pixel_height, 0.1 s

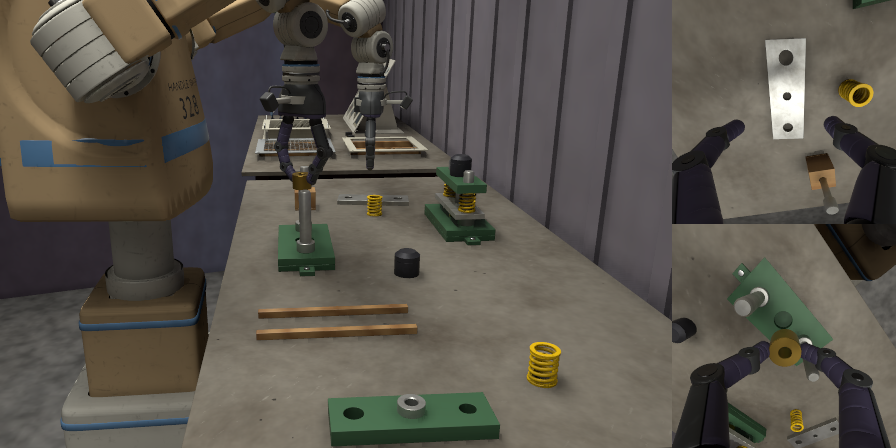R -56 224 997, 0 100 -1, -77 1 64, 24, tips 0 -20 145, 0 21 146. L 76 264 1327, 0 100 0, -8 0 -100, 79, tips 0 48 146, 0 -48 147. Base. Camera 360, 0 30 95, 100 0 0

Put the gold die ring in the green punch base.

R302198095501500500485t500519492i500473488 L370158096500500500501i500499500 B500500500
